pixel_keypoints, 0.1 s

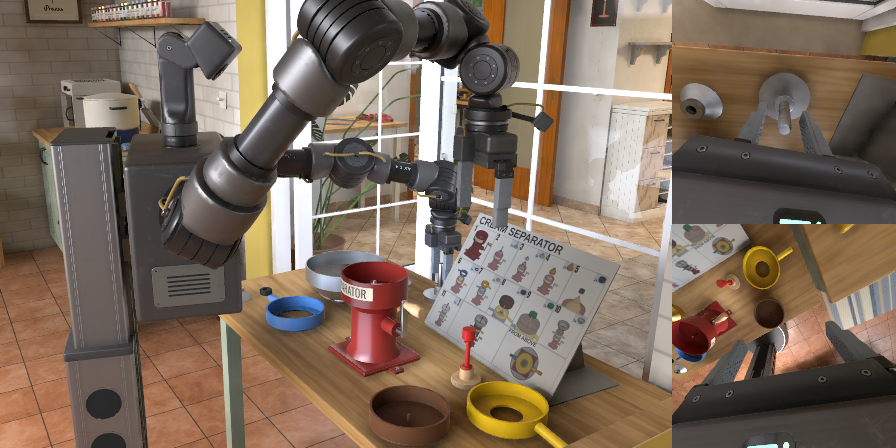R 222 -24 1003, 0 96 28, 25 27 -93, 110. L 280 128 1745, 0 96 28, 38 26 -89, 46. Base. Camera 678, 0 -96 -28

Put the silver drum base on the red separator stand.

R648359500 L605507500610577500597565500 B500500500
